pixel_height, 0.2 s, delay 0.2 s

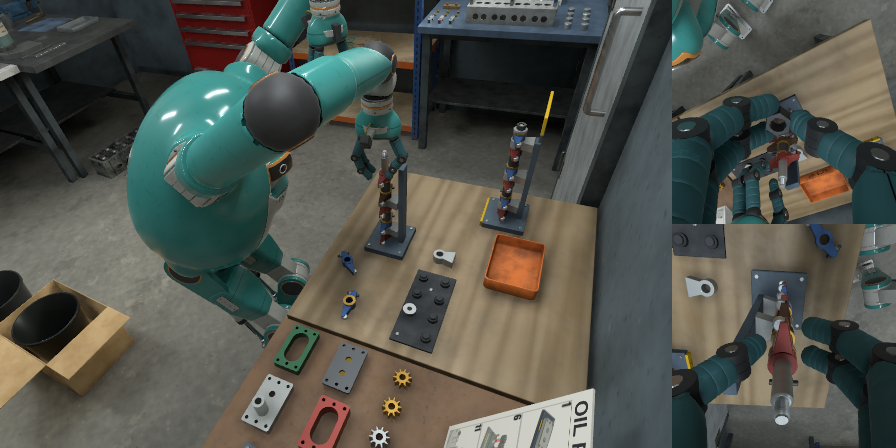R 40 540 742, 0 100 0, -94 0 33, 24, tips 0 -21 145, 12 20 146, -12 20 147. L -49 410 910, -2 100 0, 82 1 57, 7, tips 0 12 145, 12 -12 146, -12 -14 147. Base. Camera 780, -7 68 73, 100 10 0

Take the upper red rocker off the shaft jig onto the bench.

R380177220500498500490t500504500i500496500m500495500 L331082371500500500493t500493497i500505498m500506498
